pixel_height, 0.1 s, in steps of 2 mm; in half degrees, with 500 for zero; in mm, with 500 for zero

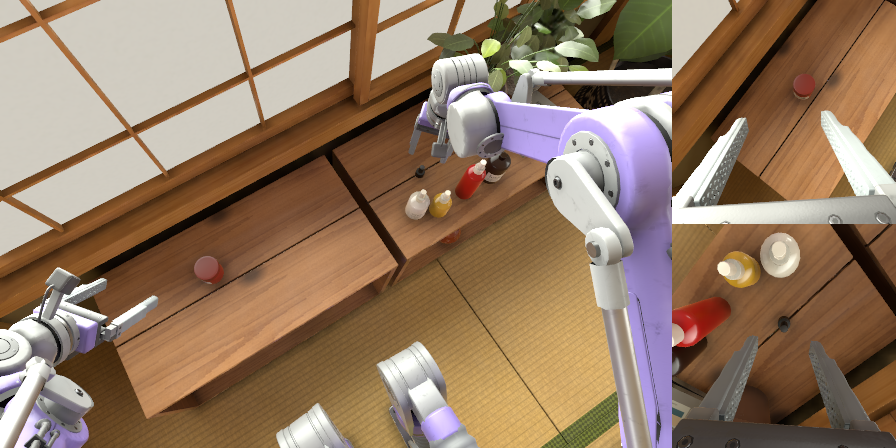R 194 821 444, 0 100 0, -95 0 31, 56. L -334 704 127, 16 85 50, 95 0 -31, 80. Camera 1226, 0 94 33, 100 0 0

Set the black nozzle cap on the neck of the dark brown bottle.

R424160185500500500481 L124294261500500500501
